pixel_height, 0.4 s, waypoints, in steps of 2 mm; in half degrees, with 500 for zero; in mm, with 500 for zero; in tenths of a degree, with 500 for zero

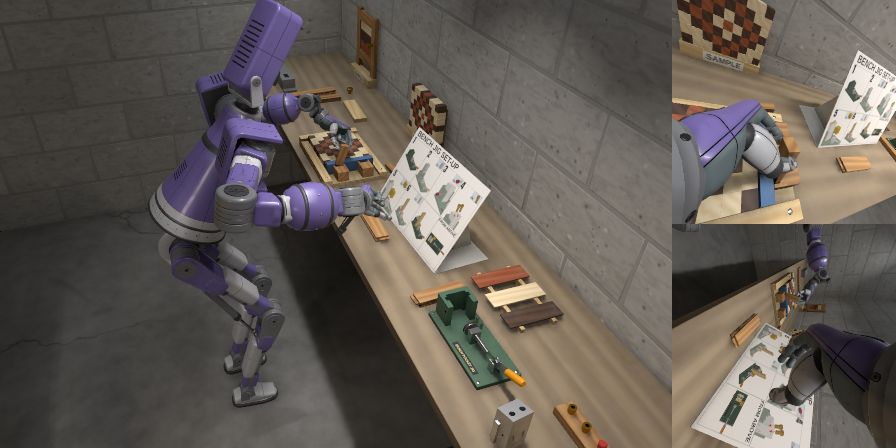R 136 939 1336, 74 61 27, -34 0 94, 43, tips 15 18 125, 24 76 126, 6 76 125, -10 41 66. L 29 1025 1858, 14 54 -83, -93 -22 -30, 13, tips 17 -27 124, 15 -65 125, 7 -45 63, -10 -42 56. Base. Camera 1966, 0 59 81, 100 0 0

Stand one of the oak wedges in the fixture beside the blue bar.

R382210513500500500501t500499500r500500500 L340148470506502485487t501468487i506532486r500500501 B500499500
